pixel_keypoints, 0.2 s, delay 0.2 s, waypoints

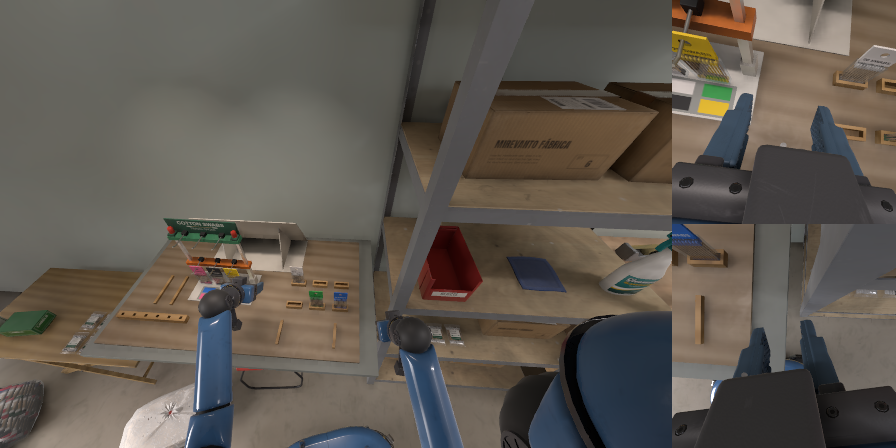R 154 313 734, -7 31 95, 99 -11 10, 31. L -294 215 825, 5 5 100, 100 7 -5, 57. Base. Head -12 44. Camera 1673, 0 -72 -69

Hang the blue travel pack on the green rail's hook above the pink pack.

R561656499541651499556647499 L431612487455600488430597490 B501501500
